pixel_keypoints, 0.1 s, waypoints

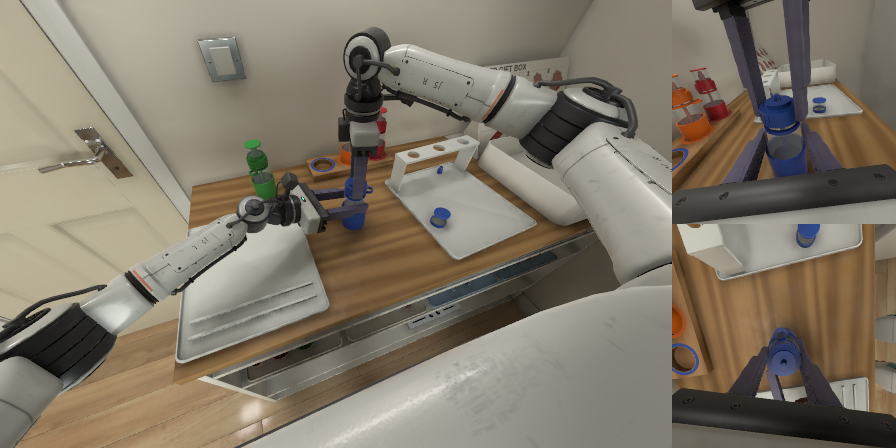R 50 -94 544, 0 66 75, 4 75 -66, 52. L 51 -62 582, 85 -17 50, 48 66 -58, 57. Base. Head -20 49. Camera 1342, 0 -66 -75

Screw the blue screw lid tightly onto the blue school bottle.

R523372498518426504521458492 L477472499526475505512452495 B500500500 E501499
